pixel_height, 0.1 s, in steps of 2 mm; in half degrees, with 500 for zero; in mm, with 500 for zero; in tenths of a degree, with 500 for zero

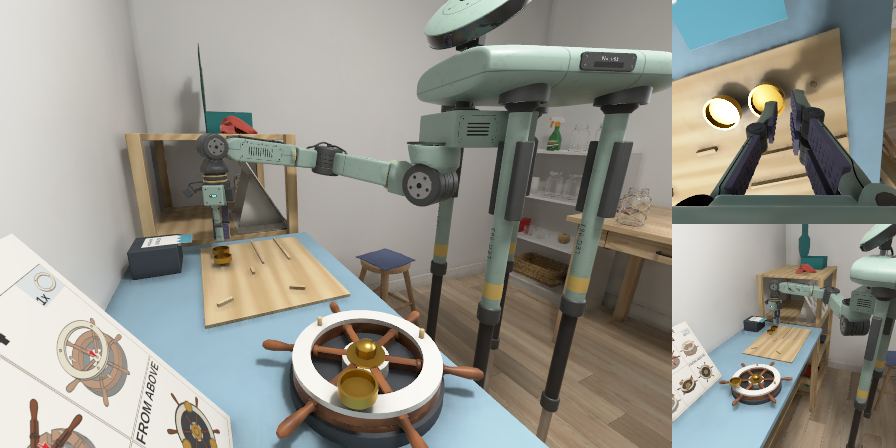R -331 273 843, 0 100 0, -13 0 99, 14. Base. Camera 1144, 0 28 96, 100 0 0

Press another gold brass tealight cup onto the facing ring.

R220238428 B500500500
